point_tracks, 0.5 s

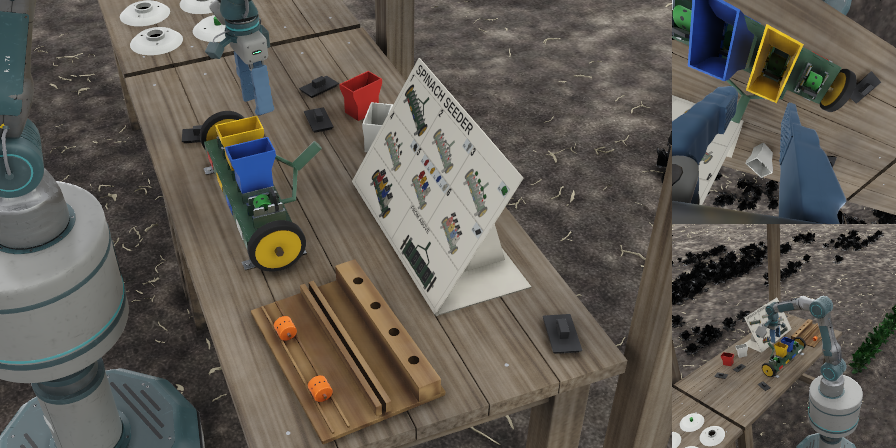R -166 -254 1825, 5 76 65, -45 -56 69, 56. Base. Camera 1196, -5 -76 -64
0: (243.7, 39.8, 1.748)
1: (258.3, 103.0, 1.799)
2: (243.3, 85.0, 1.852)
base: (0.000, 0.000, 0.000)

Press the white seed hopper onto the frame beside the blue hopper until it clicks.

0: (299.6, 42.0, 1.817)
1: (317.5, 100.3, 1.874)
2: (290.4, 88.0, 1.915)
